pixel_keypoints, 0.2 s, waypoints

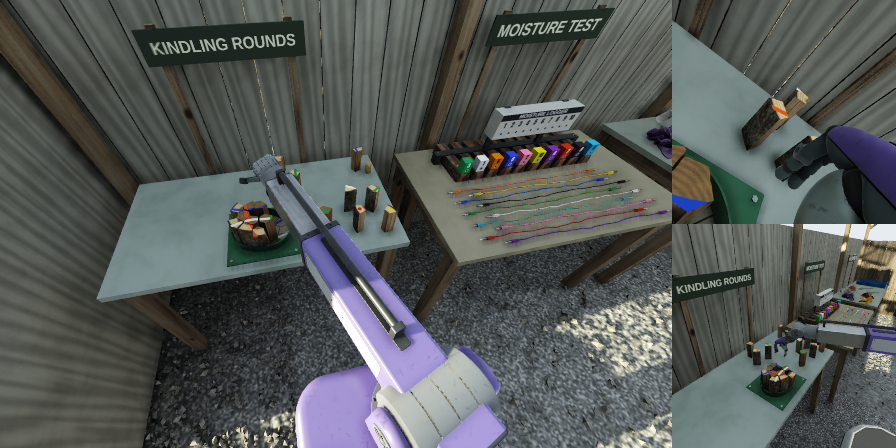R -224 -117 1018, 2 65 76, -8 -76 65, 55, tips 15 13 122, 24 82 123, 6 83 123, -9 31 78, -18 33 70. Base. Head -12 50. Camera 874, 0 -64 -77

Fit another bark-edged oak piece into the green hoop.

R452412510456461507458438513t500500500i500500500m500500500r500500499l500500501 B500500500
